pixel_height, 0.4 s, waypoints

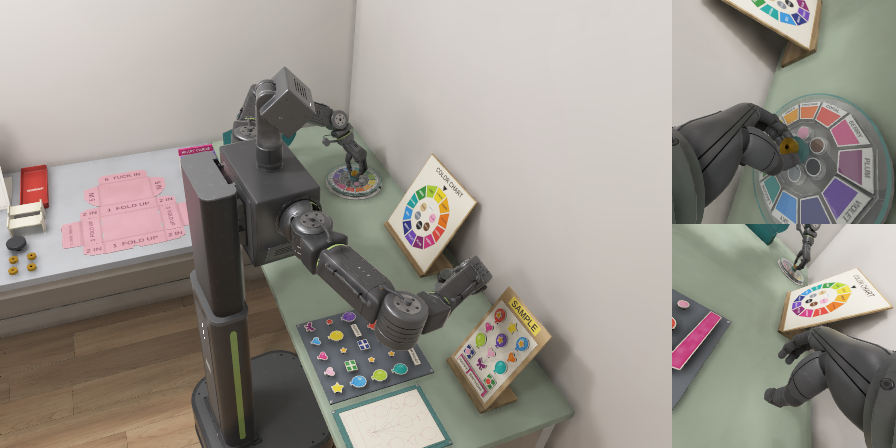R 347 1147 1108, 0 100 0, -12 0 99, 45, tips 12 11 105, 20 68 105, 5 68 105, -8 34 55, -18 33 50. L 124 1219 1780, -1 100 2, -88 -2 48, 18, tips 14 -25 104, 20 -56 105, 5 -55 105, -8 -35 47, -18 -35 43. Base. Camera 1265, 3 64 77, 100 -5 0

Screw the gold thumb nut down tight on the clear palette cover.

R444295118500500500499t500500500i500501500m500500500r500500500l500500500 L354172045498564499485t499487496i498508498m500508498r500499500l501501500 B500500501
